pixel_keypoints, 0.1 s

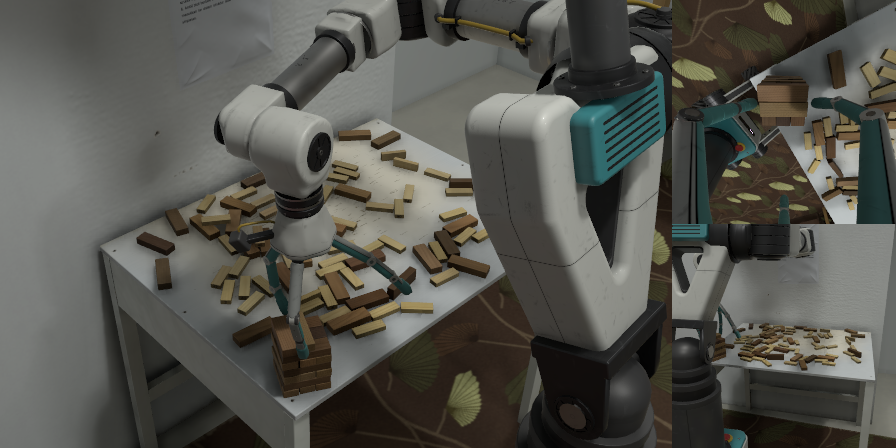R -32 139 1149, 6 80 60, 22 -60 77, 147, tips 0 -51 199, 45 25 199, -119 69 177. Base. Camera 881, 1 -81 -59

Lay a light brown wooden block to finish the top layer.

R469548500460712502490590499t500501501i498499500m500500500 B500500500
